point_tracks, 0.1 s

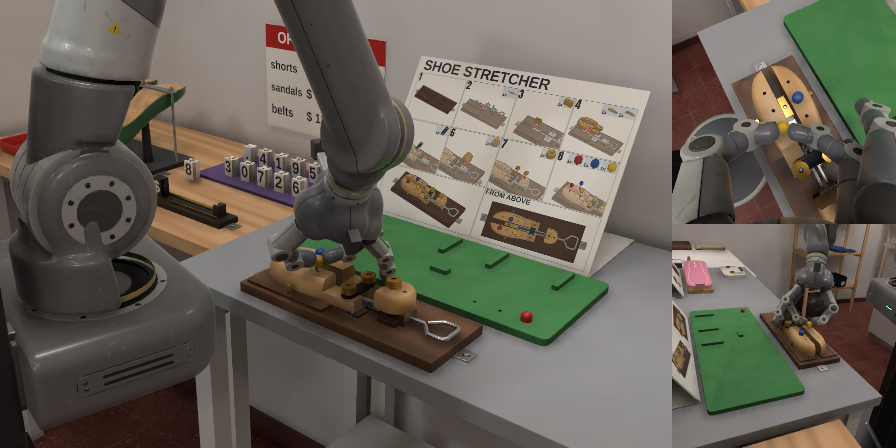R -24 51 1110, -21 55 81, 94 -11 32, 8, tips 0 -18 158, 30 95 176, 0 14 160, -30 95 176. Camera 547, 1 -92 -39
0: (336.3, 211.2, 1.013)
1: (308.2, 261.0, 1.106)
2: (327.5, 258.5, 1.115)
3: (0.000, -0.018, 0.158)
4: (0.030, 0.095, 0.176)
5: (0.000, 0.014, 0.160)
6: (-0.030, 0.095, 0.176)

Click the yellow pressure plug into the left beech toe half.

0: (336.3, 210.2, 1.013)
1: (311.1, 259.7, 1.107)
2: (324.7, 257.9, 1.113)
3: (0.000, -0.014, 0.156)
4: (0.030, 0.098, 0.175)
5: (0.000, 0.009, 0.158)
6: (-0.030, 0.098, 0.175)
